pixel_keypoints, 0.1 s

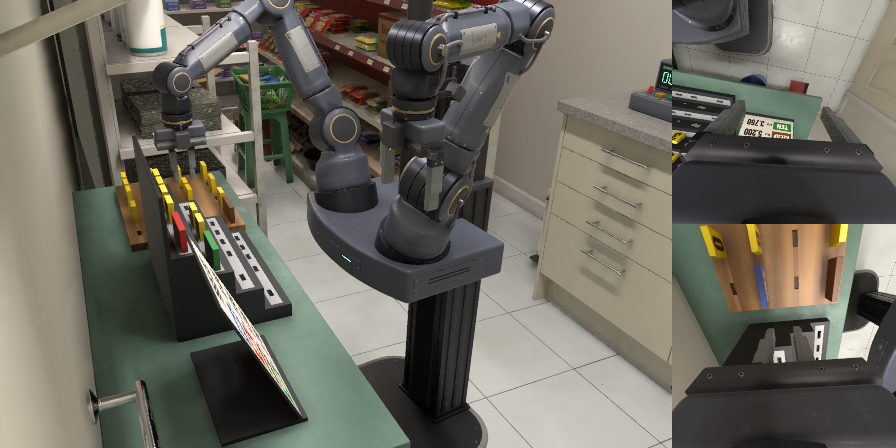R -356 -116 1450, 0 89 45, 92 -18 35, 26. L 116 -57 991, 0 89 45, 49 39 -78, 110. Base. Camera 724, 0 -89 -45

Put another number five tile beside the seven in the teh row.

R342348535338421534356417534 L575337500 B500500500
